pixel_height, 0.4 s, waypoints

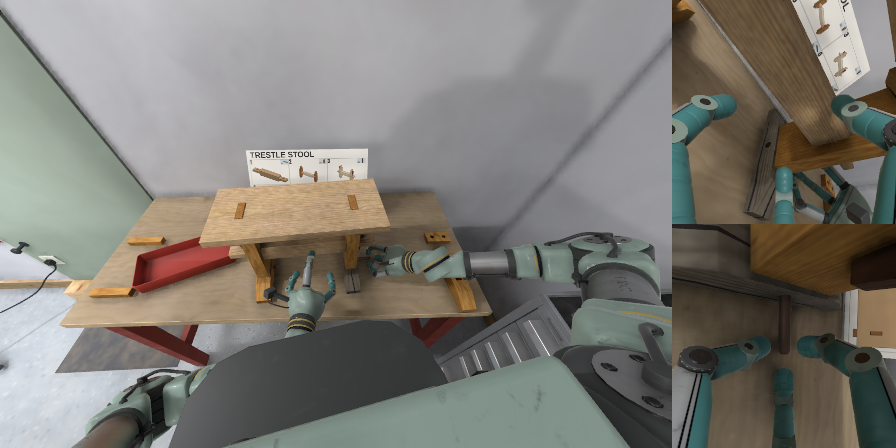R 123 638 416, -53 68 51, 35 -38 86, 27, tips 0 -22 146, 19 11 146, -19 11 146. L -64 542 317, 6 21 98, 1 -98 21, 90, tips 0 53 147, 46 -26 147, -46 -26 147. Base. Camera 669, 0 75 67, 100 0 0

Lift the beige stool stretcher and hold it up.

R375261048499498493508t500496500i504502500m496502500 L311259126500500500508t500504500i504498500m496498500 B500500500
